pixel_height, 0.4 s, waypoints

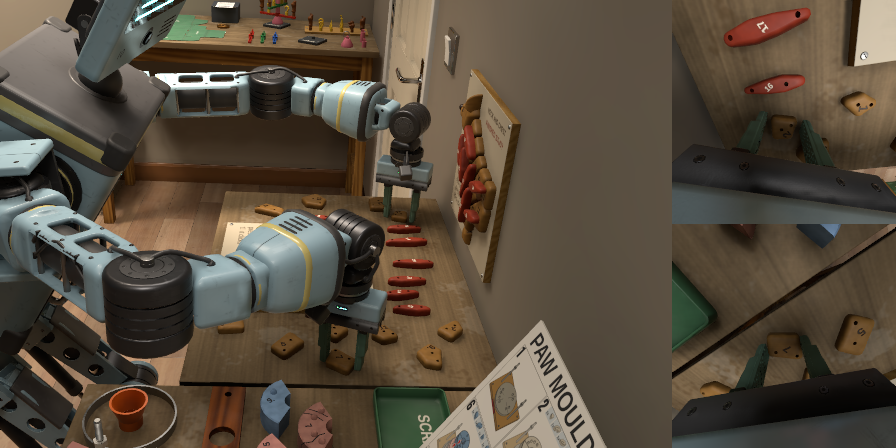R 48 678 837, -1 100 0, -95 -1 30, 44. L 177 677 1329, 0 100 0, -94 0 33, 46. Camera 695, 3 47 88, 100 -6 0

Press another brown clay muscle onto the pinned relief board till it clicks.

R341355017500500500490 L399212018500500500478
